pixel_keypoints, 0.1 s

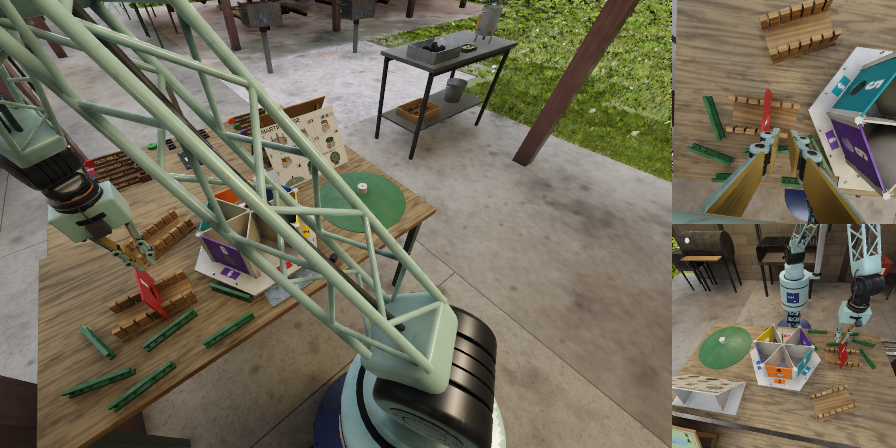R -556 104 746, 2 66 75, 81 -45 38, 18. Base. Camera 848, 0 -67 -74

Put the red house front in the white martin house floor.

R269525496289568495304558497 B500500500
